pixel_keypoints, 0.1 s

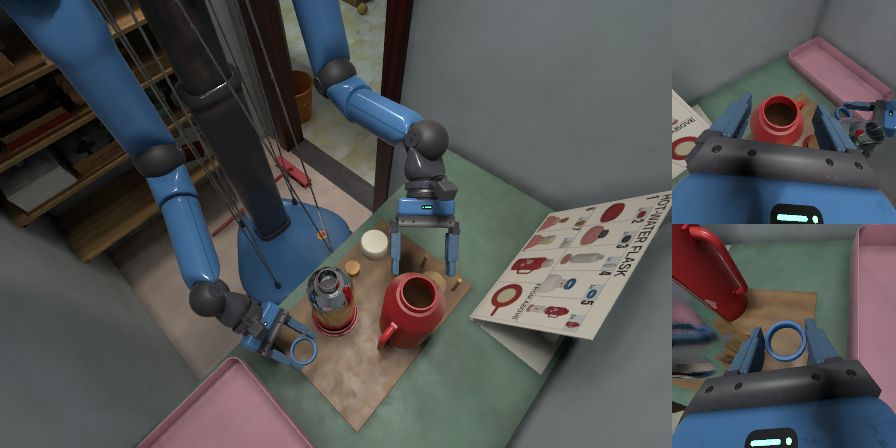R -70 267 698, 77 57 29, -42 80 -43, 57. L 154 78 585, -2 100 3, -100 -2 8, 86. Base. Camera 867, -6 -50 -86

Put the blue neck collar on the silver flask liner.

R402624456459641460446688464 L587463500555562500615565500 B500500500
